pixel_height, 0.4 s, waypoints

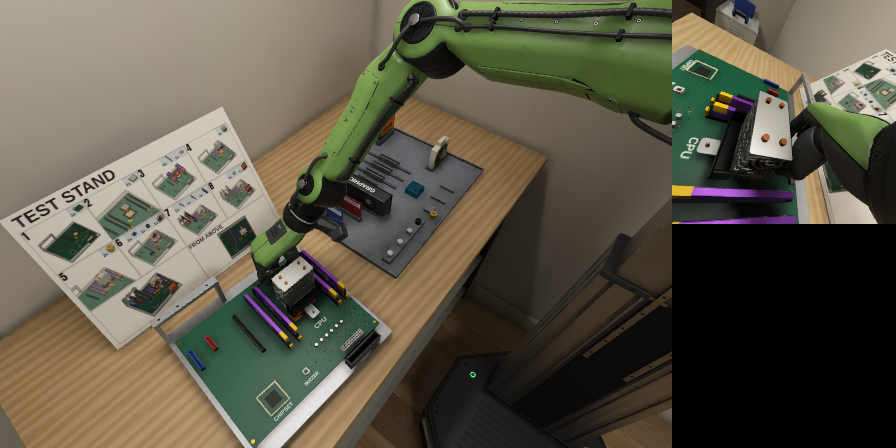R -119 673 408, -1 100 -1, -91 -2 -41, 11, tips 11 28 125, 20 63 125, 7 45 70, -10 42 62. Base. Camera 730, 0 78 63, 100 0 0

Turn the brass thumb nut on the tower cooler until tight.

R278275057500500500489t498515499i504485498m500500499r500500500 B500500500
